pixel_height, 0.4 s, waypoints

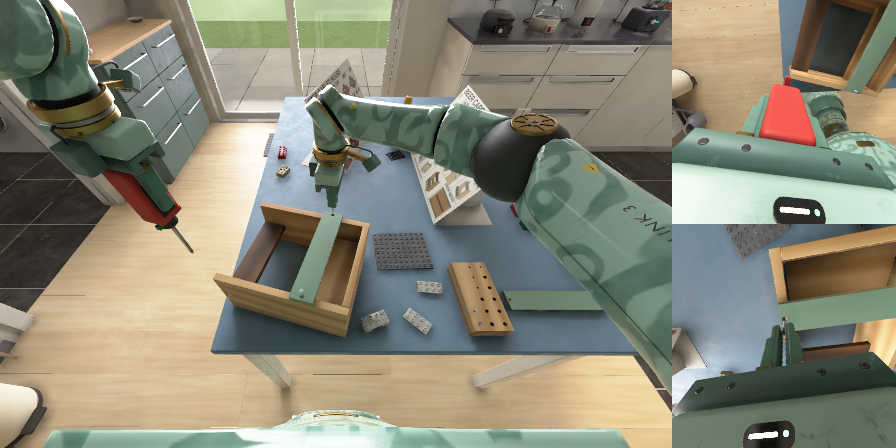R -8 423 427, 1 100 0, -19 0 -98, 6. L -280 266 274, 0 100 1, 96 1 -28, 42. Base. Head 0 50. Camera 631, 0 77 64, 100 0 0

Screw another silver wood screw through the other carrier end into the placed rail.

R331202198500500500494 L149197366500500500490 B500500500
